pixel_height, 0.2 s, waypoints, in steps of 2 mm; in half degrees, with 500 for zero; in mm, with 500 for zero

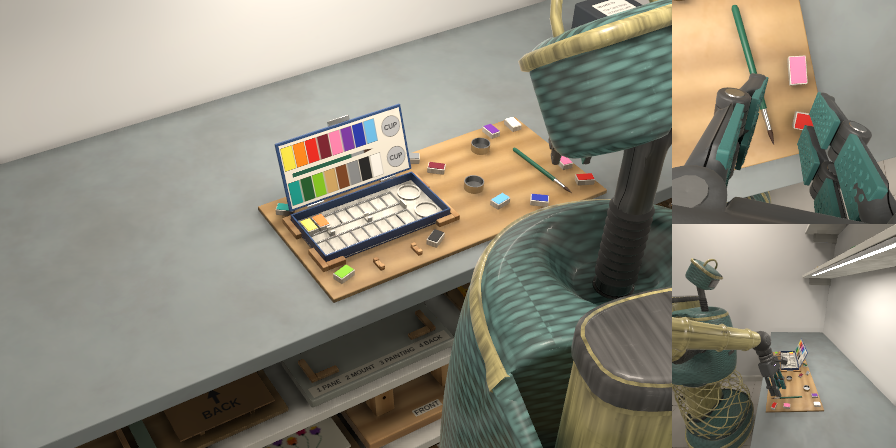R 388 982 1374, -1 94 35, 100 0 2, 38. Camera 1827, 0 64 77, 100 1 0

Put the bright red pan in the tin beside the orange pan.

R585148417499493500500
